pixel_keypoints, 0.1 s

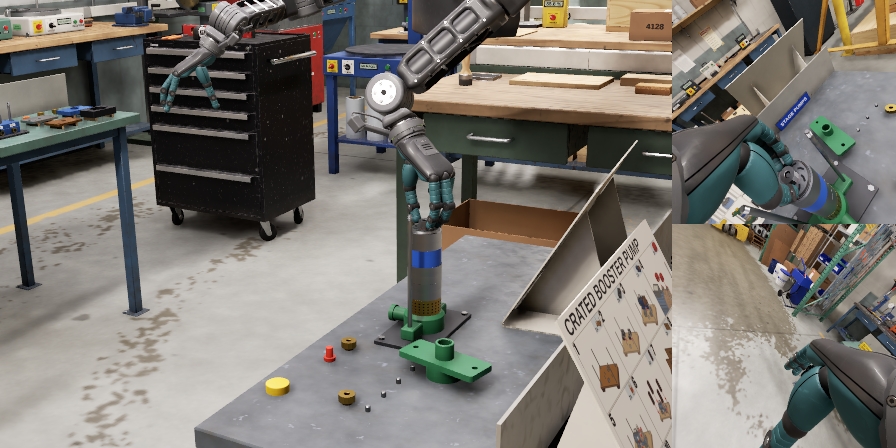R -351 -288 2196, 2 95 30, -97 9 -22, 96, tips 15 -12 123, 21 106 124, 4 106 125, -13 107 122. L 153 -10 1544, 2 95 30, -64 -22 74, 26, tips 15 -26 124, 24 -66 126, 6 -67 126, -10 -42 58. Base. Camera 663, -2 -95 -30

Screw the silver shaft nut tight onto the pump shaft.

R352247500 L588387501574488496602492505t500500500i500499500m500500500r500501507
